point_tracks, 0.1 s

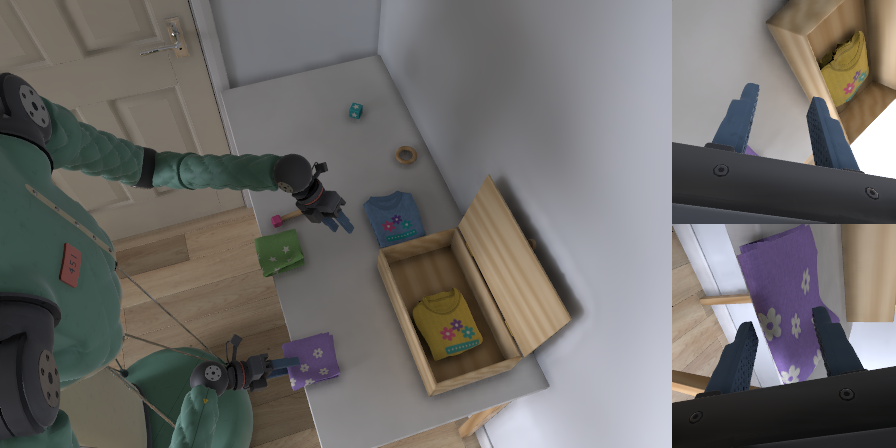R -115 359 1376, 88 -3 48, 38 -57 -73, 47. L 13 8 1353, 53 58 62, 73 6 -68, 42. Base. Camera 2155, -1 -51 -86
0: (244.4, 372.8, 1.318)
1: (285.5, 370.0, 1.400)
2: (294.0, 359.9, 1.352)
10: (313.5, 196.5, 1.279)
11: (349.5, 226.8, 1.332)
12: (331.3, 225.3, 1.374)
base: (0.000, 0.000, 0.000)

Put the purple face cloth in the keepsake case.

0: (247.4, 372.1, 1.319)
1: (289.1, 368.5, 1.397)
2: (296.2, 360.1, 1.356)
10: (297.3, 196.4, 1.285)
11: (335.9, 223.3, 1.340)
12: (317.6, 223.9, 1.381)
